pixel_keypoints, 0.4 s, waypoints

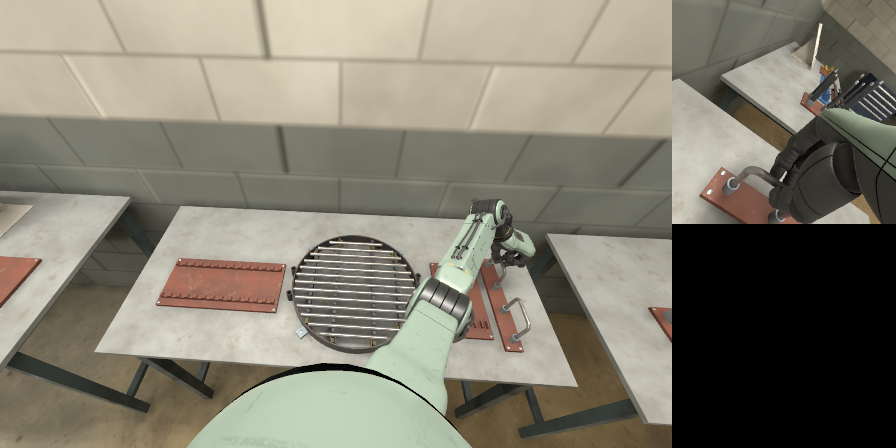R 526 112 913, 5 66 75, 100 2 -9, 5, tips 19 43 149, 30 68 150, 8 67 150, -13 49 77. Head -3 49. Camera 873, 0 -66 -75

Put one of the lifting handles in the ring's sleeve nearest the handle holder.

R683505465663543469669542470t502515495i499494498m499491496r500500495
